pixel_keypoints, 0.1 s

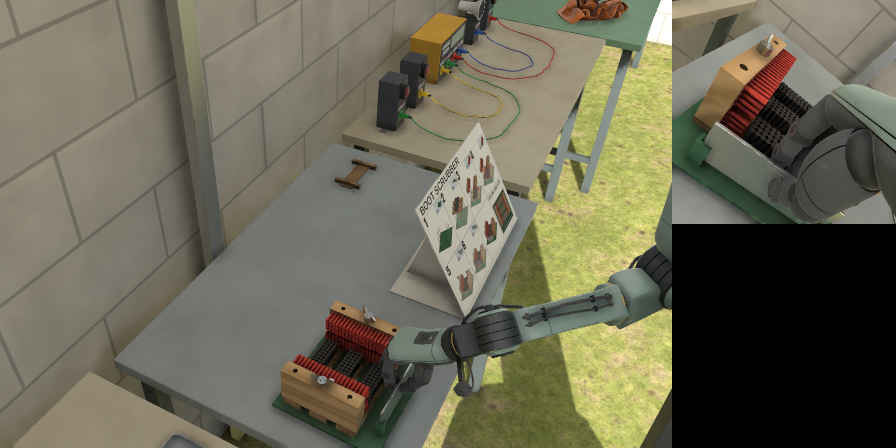R 127 315 1289, -12 73 67, -88 -39 27, 0, tips 20 49 147, 30 66 150, 8 66 149, -14 51 67. Base. Camera 1942, 1 -78 -63

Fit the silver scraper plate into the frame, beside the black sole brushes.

R576686504568745504559738504t501514495i498490496m499490495r500499500 B500500500
